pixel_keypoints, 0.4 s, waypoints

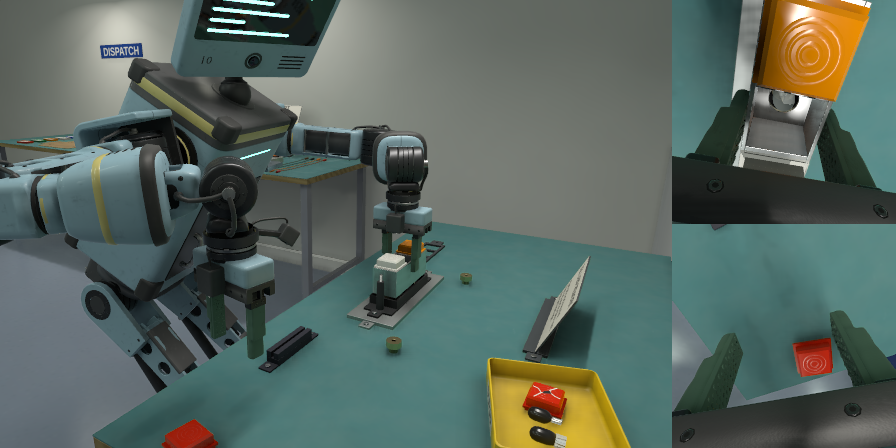R -135 154 664, -1 96 27, 76 19 -63, 70. L 136 81 1027, 1 96 28, 85 14 -50, 50. Base. Camera 442, 0 -96 -28

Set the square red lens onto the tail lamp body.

R340608397329721408367766397 L565473500578560501549552498 B500500500
